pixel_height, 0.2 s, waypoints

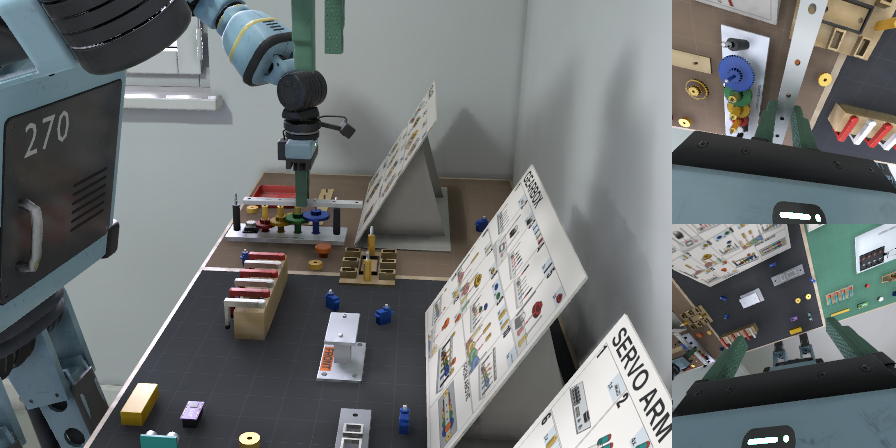R -16 122 857, 0 100 0, -24 0 -97, 110. L -62 485 1446, -1 100 1, -10 1 -100, 21. Base. Camera 600, 0 35 94, 100 0 0

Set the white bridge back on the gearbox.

R319049478 L289191116500500500488 B500500500
